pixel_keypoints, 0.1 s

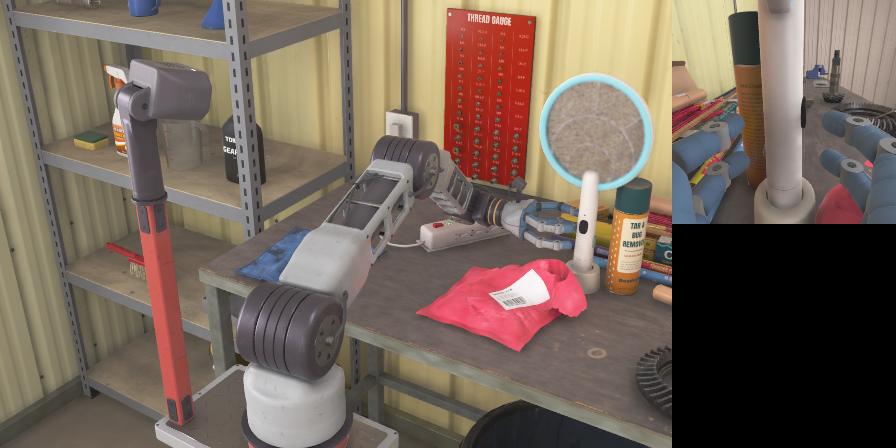R 490 11 1699, 82 22 -53, -57 37 -74, 63, tips 18 -40 146, 18 39 146, -18 39 146, -18 -39 146. Base. Camera 892, -3 -90 -44

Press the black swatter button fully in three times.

R663482512725487515707513509t500493500i500508500m500508500r500493500 B500500500
